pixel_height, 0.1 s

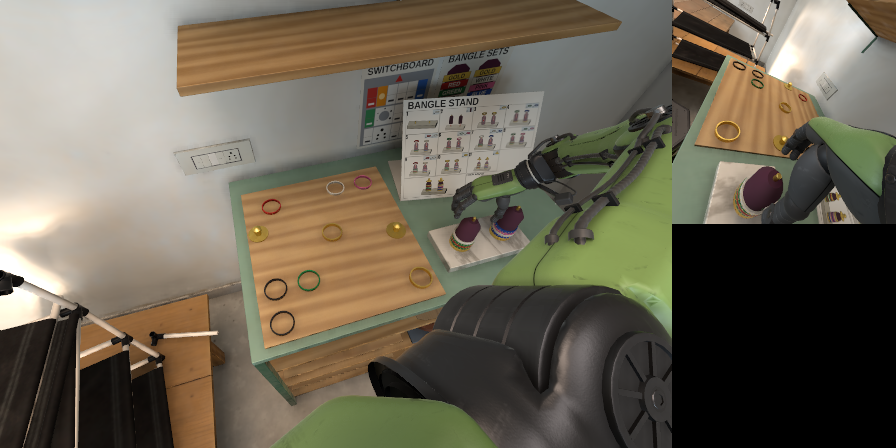R 350 601 477, -1 100 0, -98 -1 19, 74, tips 14 2 125, 21 91 126, 4 91 126, -13 92 121. Base. Head -37 53. Camera 750, 0 80 60, 100 0 0

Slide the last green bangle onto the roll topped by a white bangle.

R478212166499481502499t500500500i500500500m500500500r500500500 B500500500
